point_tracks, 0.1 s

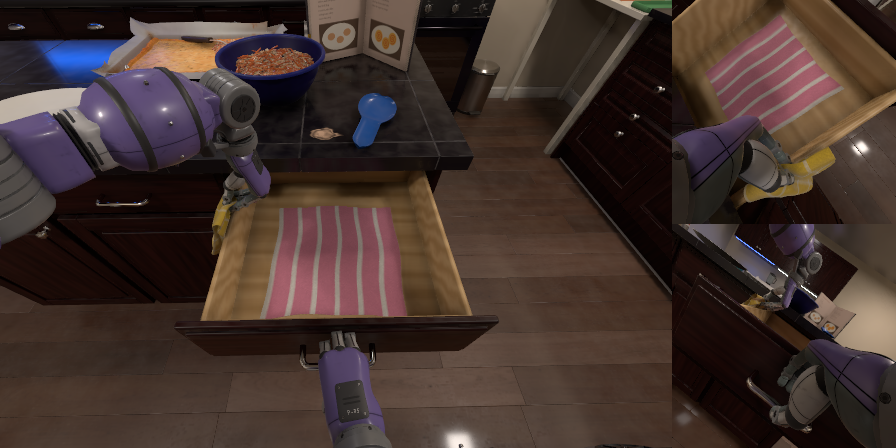R -4 227 436, -6 28 96, -14 -95 27, 29, tips 15 25 124, 21 69 125, 4 69 126, -12 69 122. L -217 -43 575, -68 46 57, -73 -42 -54, 0, tips 15 -39 125, 22 -52 126, 2 -49 125, -12 -47 122. Base. Head 0 52. Camera 1317, 0 -62 -78
0: (337.5, 388.8, 0.321)
1: (334.6, 384.0, 0.429)
2: (330.3, 349.9, 0.443)
3: (0.015, 0.025, 0.124)
4: (0.021, 0.069, 0.125)
5: (0.004, 0.069, 0.126)
6: (-0.012, 0.069, 0.122)
10: (261.4, 169.1, 0.507)
11: (226.4, 200.0, 0.569)
12: (235.4, 204.4, 0.580)
13: (0.015, -0.039, 0.125)
14: (0.022, -0.052, 0.126)
15: (0.002, -0.049, 0.125)
16: (-0.012, -0.047, 0.122)
base: (0.000, 0.000, 0.000)
head: (0.001, 0.899)

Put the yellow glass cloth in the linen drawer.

0: (337.4, 388.7, 0.321)
1: (334.6, 384.0, 0.429)
2: (330.2, 350.0, 0.443)
5: (0.004, 0.069, 0.125)
6: (-0.012, 0.070, 0.122)
10: (269.4, 170.2, 0.510)
11: (233.7, 200.8, 0.572)
12: (242.5, 205.2, 0.583)
13: (0.018, -0.069, 0.110)
14: (0.019, -0.032, 0.117)
15: (0.005, -0.040, 0.120)
